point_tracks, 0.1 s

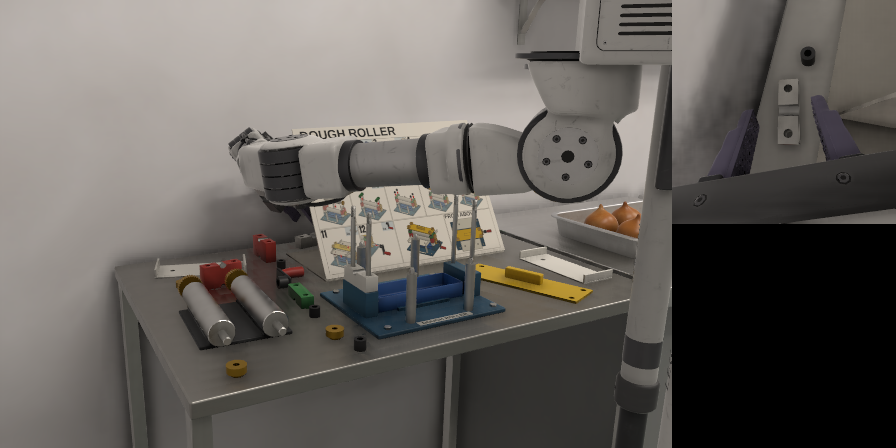R -67 -14 1388, 44 58 68, 76 16 -63, 49. Base. Camera 400, 0 -97 -25
0: (275.7, 181.6, 1.306)
1: (292.3, 214.0, 1.410)
2: (315.6, 219.0, 1.366)
base: (0.000, 0.000, 0.000)

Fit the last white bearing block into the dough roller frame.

0: (275.7, 184.3, 1.307)
1: (292.3, 216.4, 1.411)
2: (315.5, 221.5, 1.368)
